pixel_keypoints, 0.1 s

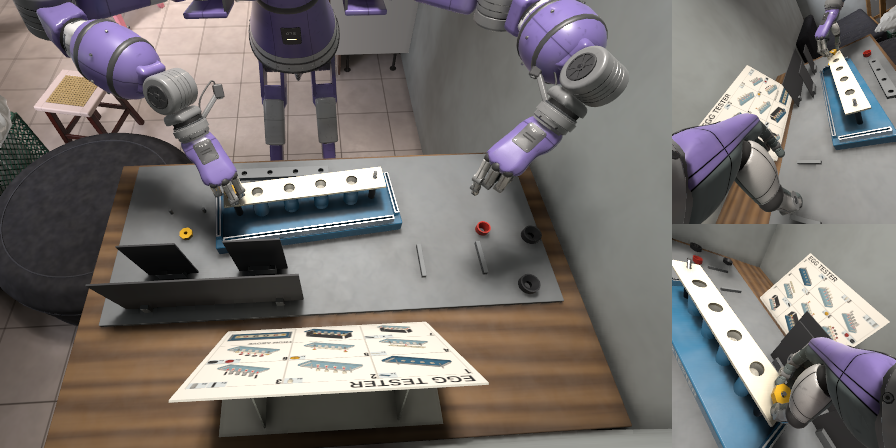R -225 -72 793, -2 49 87, 57 72 -39, 22, tips 15 29 124, 25 65 125, 6 66 125, -10 42 56. L 289 -81 699, -1 49 87, 82 -50 29, 35, tips 15 -13 125, 15 -81 125, 6 -43 74, -10 -40 66. Base. Camera 797, 1 -49 -87

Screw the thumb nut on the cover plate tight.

R379395499394441497395456501t501510497i499494499m500494498r500499501 L679367499662423500640445498t500500500i500500500m500500500r500500500 B500500500
